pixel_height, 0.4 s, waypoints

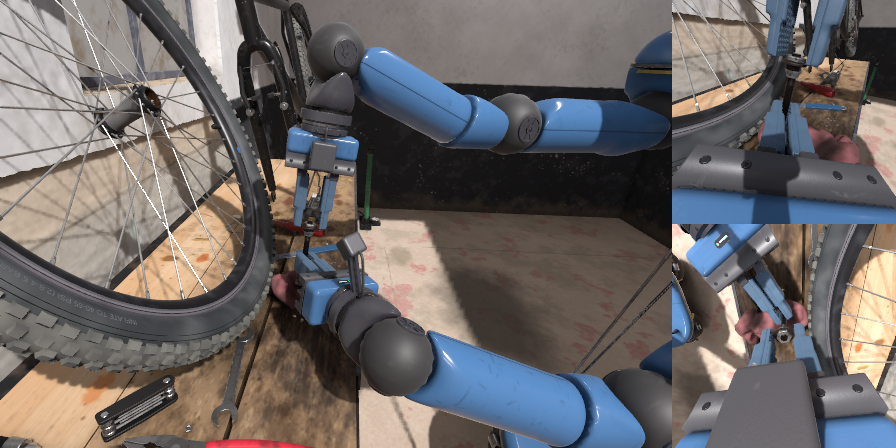R -32 218 504, -14 98 -11, -98 -15 -9, 26. L -37 288 490, -48 3 88, 87 17 46, 7. Camera 373, 1 41 91, 100 -3 0

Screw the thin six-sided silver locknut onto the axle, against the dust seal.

R310217155500500500498 L306262085500500500493
